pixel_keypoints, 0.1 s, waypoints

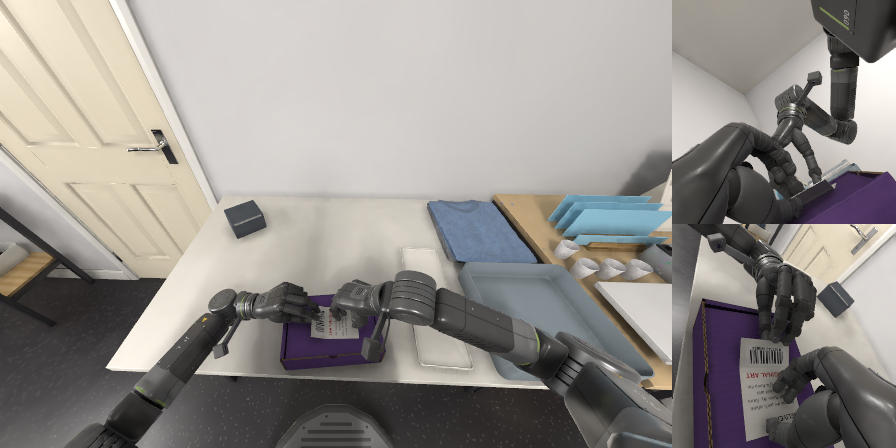R 31 229 539, -1 73 69, -81 -41 41, 25, tips 15 28 124, 25 70 126, 6 66 125, -10 40 66, -21 39 59. L -56 217 528, 92 33 20, -37 66 65, 23, tips 14 -25 126, 24 -63 125, 7 -63 125, -10 -40 66, -21 -39 59. Base. Head 0 41. Camera 1408, 0 -73 -68

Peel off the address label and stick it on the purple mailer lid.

R516604512519648511506635506t500501500i498497500m500500500r500500500l500500500 L418615497467639495471629504t502494499i500499500m500501500r500499500l500500500 B500500500 E499500
